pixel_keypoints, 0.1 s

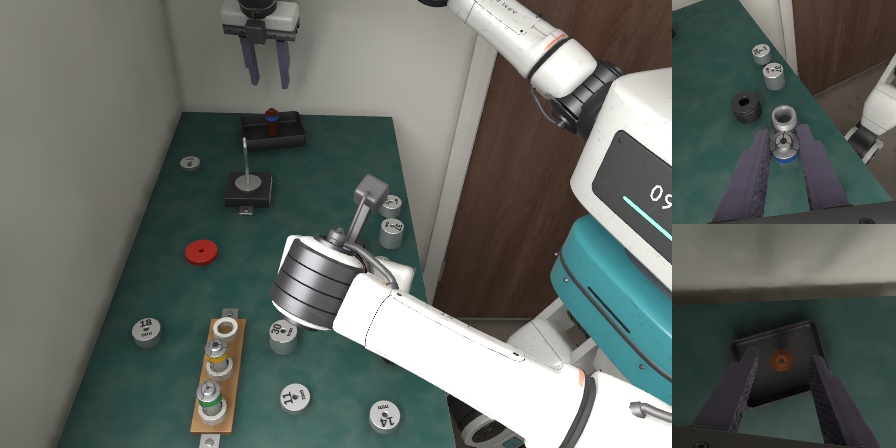R -131 -289 1041, 1 51 86, 98 14 -10, 50. L 43 55 669, 23 3 97, 94 26 -23, 27. Base. Camera 1428, 4 -74 -67

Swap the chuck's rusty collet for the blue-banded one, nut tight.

R426208500417279500451285500 L518558515543556517528549508 B500500500
